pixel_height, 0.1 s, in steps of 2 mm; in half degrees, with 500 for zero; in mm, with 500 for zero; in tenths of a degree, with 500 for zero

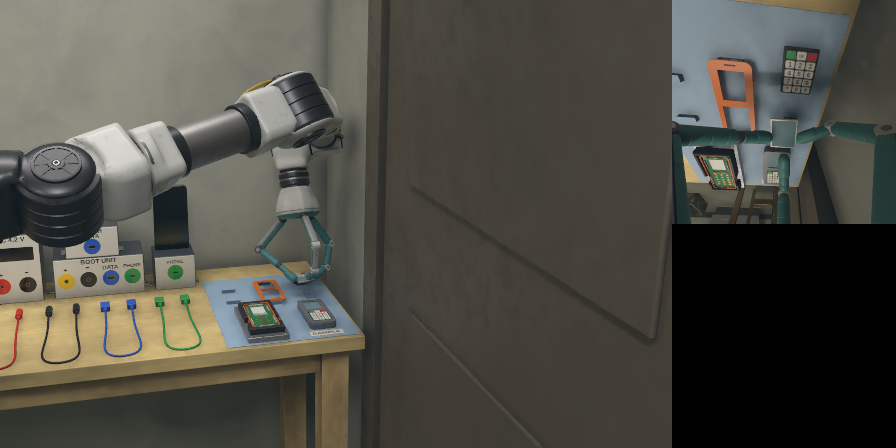R -51 589 1550, 13 94 -32, 98 -17 -12, 31, tips 0 -23 167, 20 13 167, -16 9 166. Base. Camera 1407, 0 28 96, 100 -1 0

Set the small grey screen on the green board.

R297292412505502501485t500504499i497494498m499501500 B500500500
